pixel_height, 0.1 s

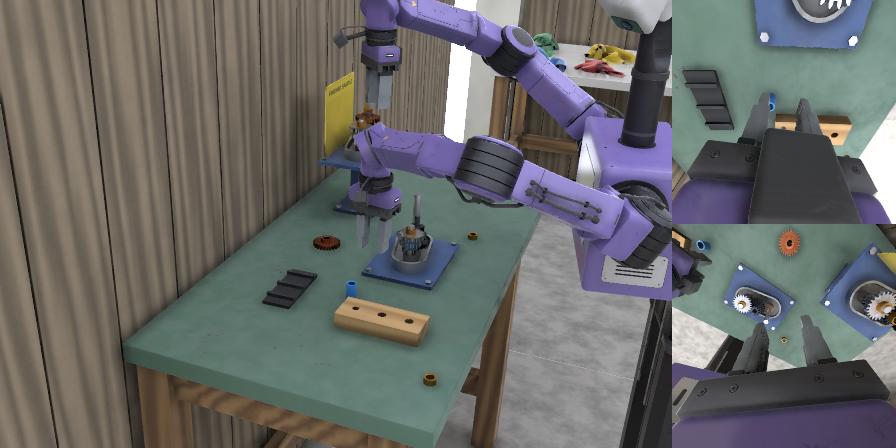R 101 455 1639, 0 100 0, -36 0 93, 42. L 92 694 1420, 1 100 0, 85 -1 -53, 36. Base. Camera 807, 1 42 91, 100 -2 0

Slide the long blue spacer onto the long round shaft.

R377099352 L355262080500500501500 B500500500
